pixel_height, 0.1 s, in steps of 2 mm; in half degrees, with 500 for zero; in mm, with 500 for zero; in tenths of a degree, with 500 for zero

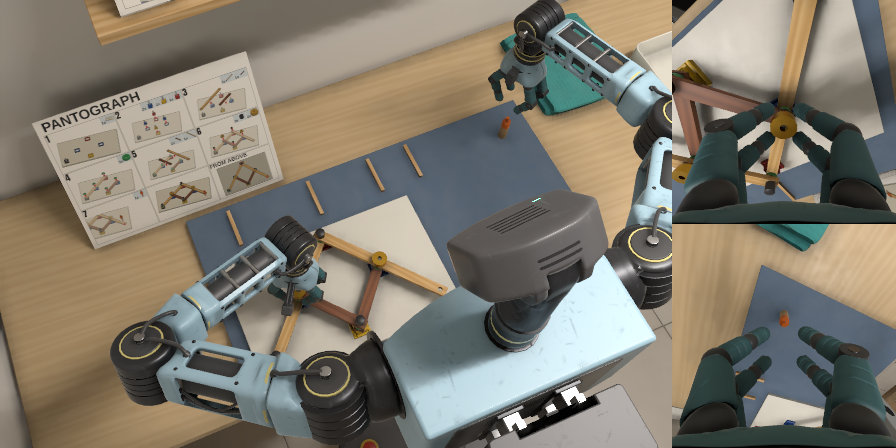R 351 1265 903, 0 100 -1, 73 -1 -69, 28, tips 19 -22 131, 19 23 131, -19 23 131, -19 -23 131. L -86 1342 514, 0 100 0, -99 0 14, 19, tips 18 17 131, 19 -17 131, -19 -18 131, -19 18 131. Base. Camera 2242, -1 90 44, 100 1 0

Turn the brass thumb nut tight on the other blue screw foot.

R514096489500500500501t500500500i500500500m500500500r500500500 L297289450500429500499t500500500i500500500m500500500r500500500 B500500500
